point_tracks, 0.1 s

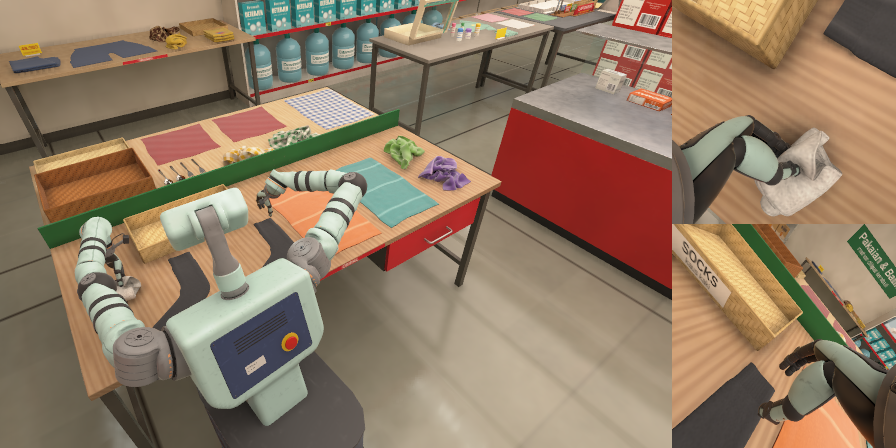R -275 -54 1575, 0 77 64, -65 -49 59, 50, tips 13 8 105, 17 71 105, 4 71 106. L -724 202 1363, 33 94 -10, 30 -20 -93, 4, tips 12 -28 105, 18 -43 106, 4 -46 104. Base. Camera 1814, 0 -77 -64
0: (261.1, 183.6, 1.499)
1: (269.6, 213.4, 1.555)
2: (259.8, 205.0, 1.596)
3: (0.013, 0.008, 0.105)
4: (0.017, 0.071, 0.105)
5: (0.004, 0.071, 0.106)
10: (110.8, 249.3, 1.374)
11: (120.0, 282.6, 1.352)
12: (121.4, 283.1, 1.374)
13: (0.012, -0.028, 0.105)
14: (0.018, -0.043, 0.106)
15: (0.004, -0.046, 0.104)
base: (0.000, 0.000, 0.000)

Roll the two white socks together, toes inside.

0: (261.0, 183.6, 1.499)
1: (269.6, 213.4, 1.555)
2: (259.8, 205.0, 1.596)
4: (0.017, 0.070, 0.105)
10: (110.8, 249.6, 1.373)
11: (120.1, 283.0, 1.352)
12: (121.3, 283.3, 1.371)
13: (0.017, -0.062, 0.088)
14: (0.015, -0.022, 0.094)
15: (0.003, -0.038, 0.100)
